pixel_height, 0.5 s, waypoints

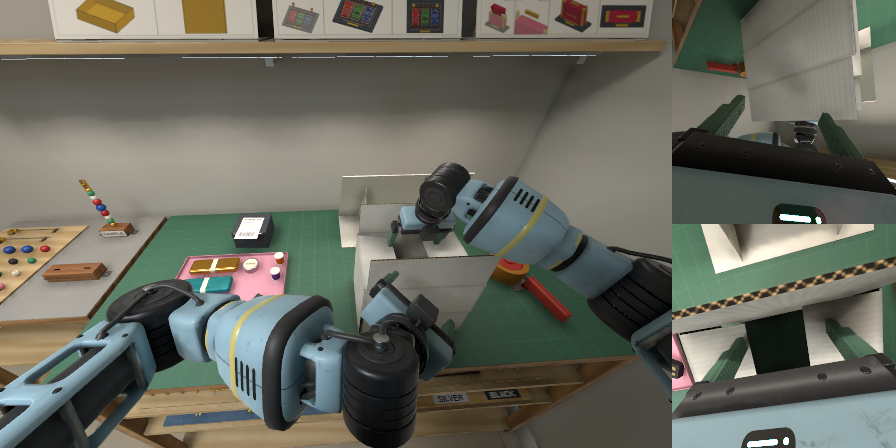R 201 430 473, -1 94 33, 100 -1 6, 110. L 139 360 244, 47 47 75, -71 -30 64, 103. Base. Camera 624, 0 62 78, 100 0 0

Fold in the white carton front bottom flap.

R412240191500500500500 L418298259500500500500 B500501500
